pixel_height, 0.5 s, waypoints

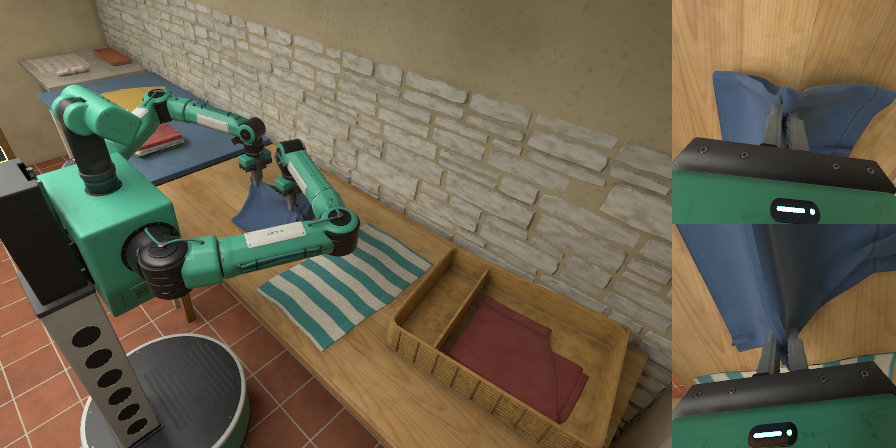R -116 798 1106, 0 100 0, 71 0 70, 10. L -258 799 1248, 1 100 1, 72 -1 69, 7. Base. Camera 915, 2 62 79, 100 -4 0

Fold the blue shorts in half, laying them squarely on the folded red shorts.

R292192172500500500496 L256168172500500500498 B500500500
